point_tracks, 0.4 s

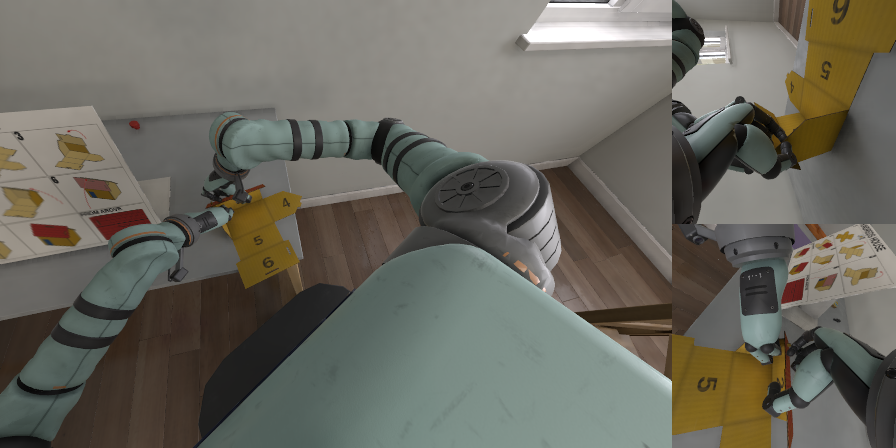R -247 -52 535, 6 46 88, -99 -6 10, 29, tips 13 11 90, 13 68 91, 5 37 63. L -291 -26 546, -42 -24 88, -86 41 -30, 0, tips 14 -33 90, 16 -43 90, 5 -38 52. Base. Camera 583, 9 -45 -89
0: (202.2, 167.0, 0.429)
1: (241.4, 201.9, 0.532)
2: (221.9, 200.8, 0.537)
3: (0.013, 0.011, 0.090)
4: (0.013, 0.068, 0.091)
5: (0.005, 0.037, 0.063)
10: (212.6, 224.1, 0.441)
11: (211.6, 213.8, 0.543)
12: (219.9, 210.6, 0.549)
13: (0.014, -0.033, 0.090)
14: (0.016, -0.043, 0.090)
15: (0.005, -0.038, 0.052)
base: (0.000, 0.000, 0.000)

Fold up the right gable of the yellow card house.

0: (215.6, 155.8, 0.417)
1: (251.3, 192.7, 0.524)
2: (230.5, 193.6, 0.524)
4: (0.013, 0.068, 0.092)
10: (212.8, 224.4, 0.444)
11: (211.7, 214.3, 0.547)
12: (220.0, 211.1, 0.553)
13: (0.016, -0.042, 0.086)
14: (0.018, -0.034, 0.084)
